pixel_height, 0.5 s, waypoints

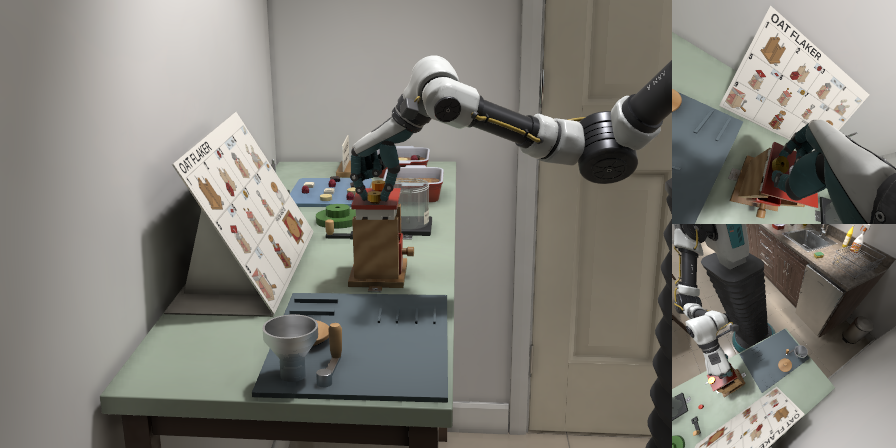R 52 439 1469, 0 100 -1, -95 0 32, 8, tips 15 30 124, 16 64 125, 7 43 65, -10 41 58, -21 40 53. Base. Camera 609, -1 32 95, 100 4 0

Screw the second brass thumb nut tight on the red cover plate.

R374193170500622499492t503514496i502483494m500501498r499503498l500502498 B500500500
